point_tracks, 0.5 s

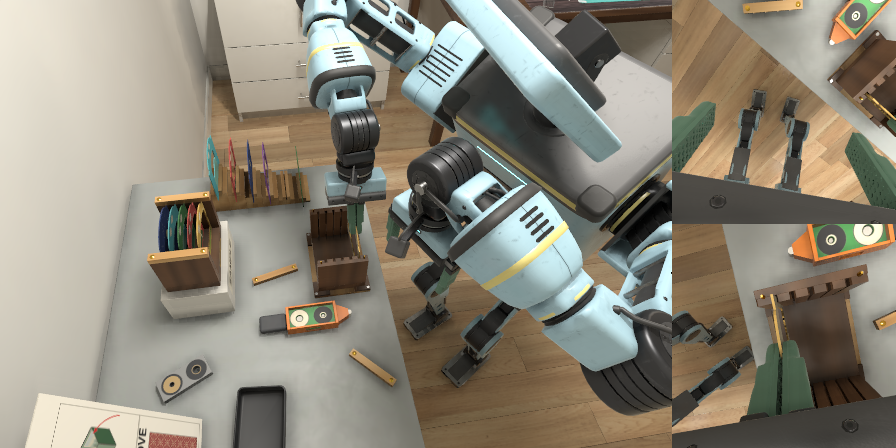R 40 6 873, 3 81 59, -99 11 -10, 1. L 133 58 704, -1 59 81, -59 -66 47, 110. Base. Camera 860, 1 -59 -81
0: (354.0, 174.4, 0.803)
1: (359.5, 225.3, 0.874)
2: (349.3, 226.5, 0.872)
10: (429.9, 214.1, 0.607)
11: (390.2, 232.1, 0.735)
12: (443.9, 287.3, 0.674)
base: (0.000, 0.000, 0.000)

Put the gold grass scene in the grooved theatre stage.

0: (353.4, 182.7, 0.821)
1: (358.6, 231.9, 0.892)
2: (349.1, 233.0, 0.890)
10: (430.0, 214.3, 0.607)
11: (390.3, 232.2, 0.735)
12: (443.9, 287.5, 0.674)
